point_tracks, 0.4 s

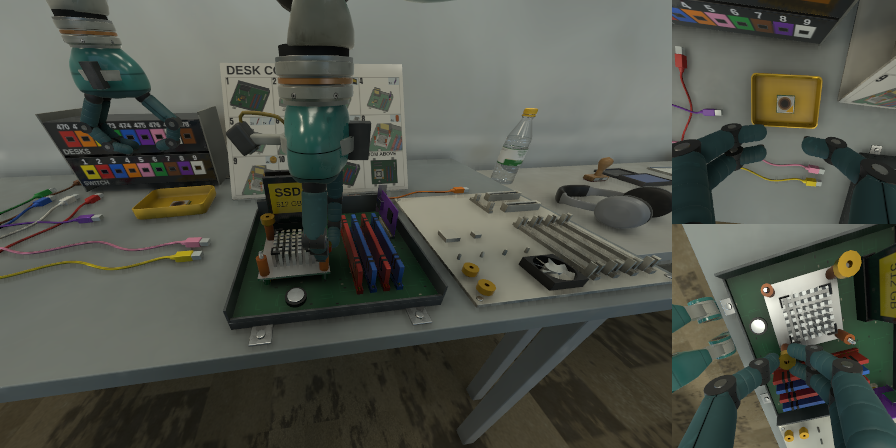R -16 22 266, 0 83 55, 8 -55 83, 7, tips 0 -12 146, 12 12 146, -12 13 147. L -337 -130 402, -3 79 61, 98 -10 17, 33, tips 0 26 130, 12 -24 131, -12 -25 131. Base. Head -8 33. Camera 234, 0 -84 -54
0: (317.0, 135.1, 0.199)
1: (319.9, 249.0, 0.254)
2: (323.0, 234.6, 0.277)
3: (0.000, -0.012, 0.146)
4: (0.012, 0.012, 0.146)
5: (-0.012, 0.013, 0.147)
10: (107.4, 69.5, 0.328)
11: (163.9, 149.7, 0.407)
12: (130.4, 151.1, 0.397)
13: (0.000, 0.026, 0.130)
14: (0.012, -0.024, 0.131)
15: (-0.012, -0.025, 0.131)
base: (0.000, 0.000, 0.000)
head: (-0.141, 0.575)

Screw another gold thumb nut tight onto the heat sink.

0: (315.9, 134.5, 0.202)
1: (313.7, 243.3, 0.263)
2: (327.9, 237.3, 0.272)
3: (0.000, 0.005, 0.138)
4: (0.012, 0.001, 0.142)
5: (-0.012, -0.001, 0.142)
10: (107.8, 69.3, 0.329)
11: (163.9, 149.5, 0.407)
12: (130.5, 150.9, 0.398)
15: (-0.012, -0.024, 0.131)
